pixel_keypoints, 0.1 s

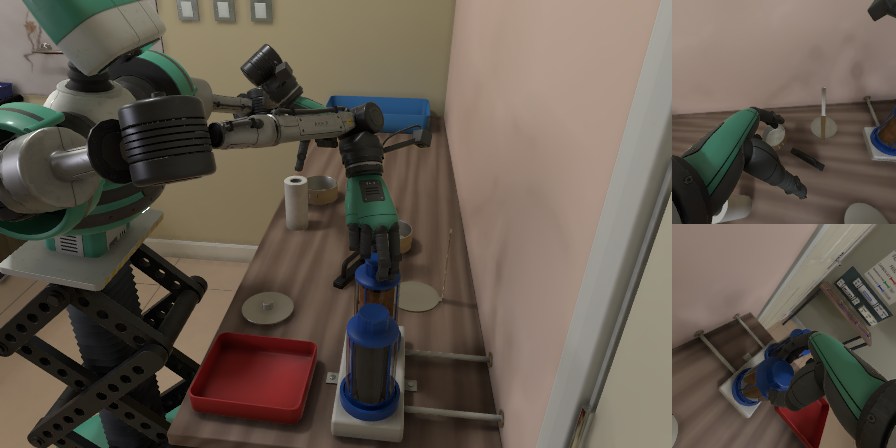R 70 59 833, 1 87 49, 18 48 -86, 51, tips 15 14 124, 24 80 126, 6 80 126, -10 40 66, -21 39 60. L -16 -123 1040, 11 98 17, -95 15 -28, 96, tips 15 12 123, 23 -106 124, 6 -106 125, -10 -40 66, -21 -39 60. Base. Camera 656, 0 -88 -48

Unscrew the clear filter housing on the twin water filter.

R546454501548538502538575499t500499500i500500500m500500500r500500500l500500500 L484314500t500500500i500500500r500500501l500500500 B500500500
